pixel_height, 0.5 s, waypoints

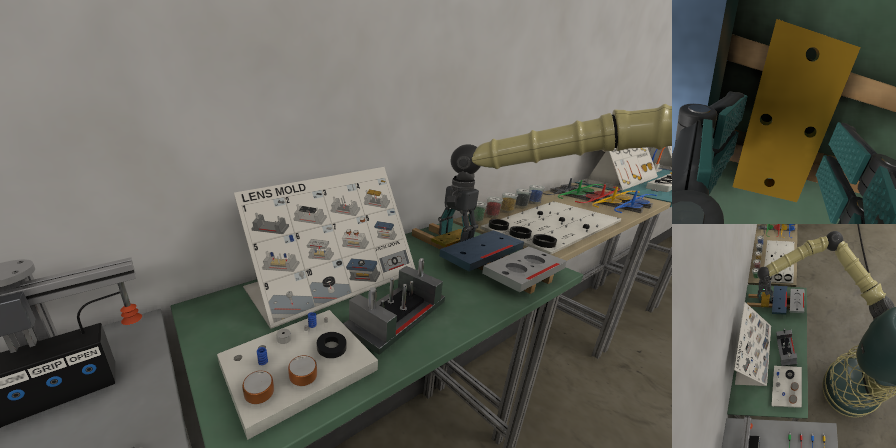R 370 432 948, 0 100 0, -53 -1 85, 70. Camera 475, -1 38 92, 100 2 0

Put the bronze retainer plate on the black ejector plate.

R455232043500501500471
